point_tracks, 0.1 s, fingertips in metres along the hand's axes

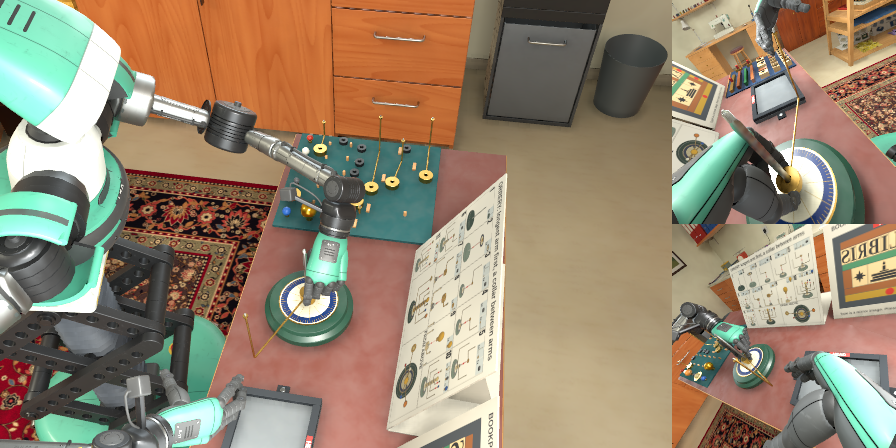R -214 249 1054, -14 -33 94, 97 16 19, 96, tips 15 -12 123, 21 106 124, 4 106 125, -13 107 122, -28 104 102. L -53 133 1299, -23 63 74, 10 -74 66, 16, tips 15 -26 125, 15 -69 127, 6 -44 64, -10 -43 56, -22 -42 51. Base. Camera 1869, -2 -67 -74
0: (196.8, 424.1, 0.941)
1: (164.6, 374.2, 1.042)
2: (237.5, 382.2, 1.065)
3 thumb: (0.015, -0.012, 0.123)
4 index: (0.021, 0.106, 0.124)
5 middle: (0.004, 0.106, 0.125)
6 ring: (-0.013, 0.107, 0.122)
7 little: (-0.028, 0.104, 0.102)
10: (320.9, 254.2, 1.210)
11: (309.2, 283.0, 1.311)
12: (306.9, 297.7, 1.287)
13 thumb: (0.015, -0.026, 0.125)
14 index: (0.015, -0.069, 0.127)
15 middle: (0.006, -0.044, 0.064)
16 ring: (-0.010, -0.043, 0.056)
17 little: (-0.022, -0.042, 0.051)
base: (0.000, 0.000, 0.000)

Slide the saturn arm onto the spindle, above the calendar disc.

0: (197.2, 424.2, 0.941)
1: (164.9, 374.3, 1.042)
2: (237.8, 382.3, 1.065)
10: (321.2, 254.8, 1.211)
11: (310.9, 273.9, 1.328)
12: (305.6, 308.3, 1.273)
13 thumb: (0.014, 0.011, 0.123)
14 index: (0.015, -0.102, 0.125)
15 middle: (0.006, -0.043, 0.073)
16 ring: (-0.009, -0.040, 0.063)
17 little: (-0.021, -0.039, 0.056)
